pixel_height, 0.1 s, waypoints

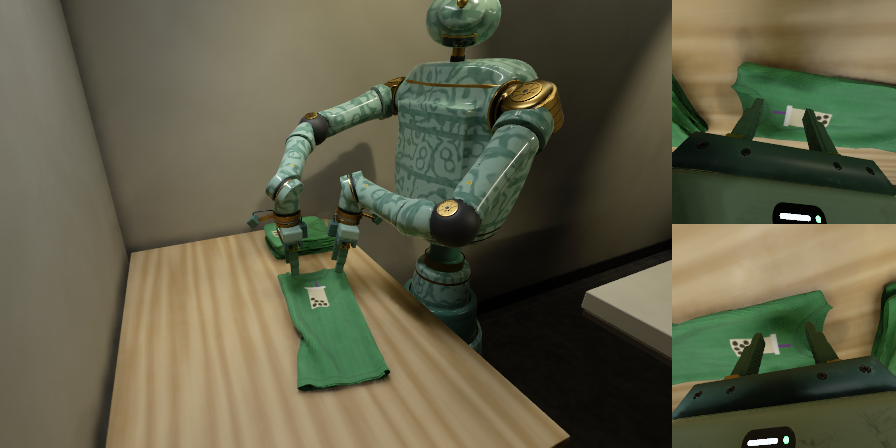R -115 481 828, 4 100 1, -32 0 95, 57. L 4 482 845, -21 98 -3, 14 0 -99, 56. Base. Camera 560, 0 40 92, 100 0 0

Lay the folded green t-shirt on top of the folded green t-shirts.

R292268065500511499500 L335263065500490503500 B500500500
